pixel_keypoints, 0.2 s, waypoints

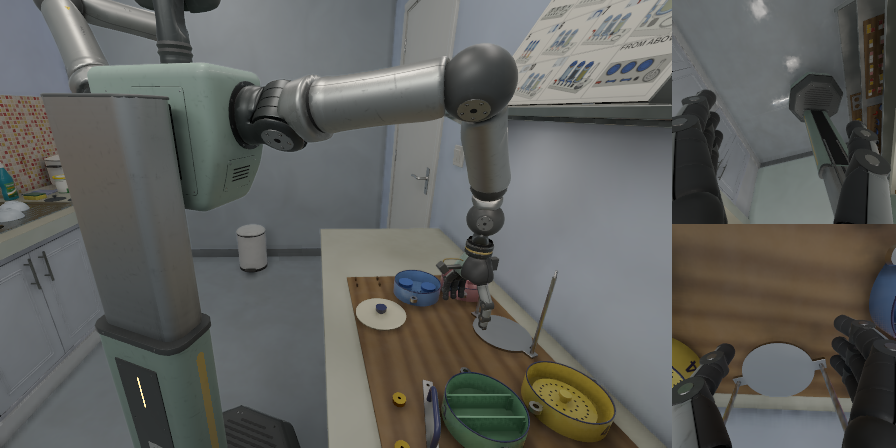R 327 206 762, -2 93 36, -22 -35 91, 101, tips 0 -61 145, 23 57 147, 0 57 147, -23 57 147. L -544 -362 1124, -2 94 35, 94 13 -31, 126, tips 0 76 145, 23 -74 147, 0 -74 147, -23 -74 147. Base. Camera 1367, 2 -94 -35

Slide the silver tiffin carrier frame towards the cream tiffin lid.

R659565481666651486633610477t500504500i500498500m500498500r500498500 L348300500369354500337352500 B500500500
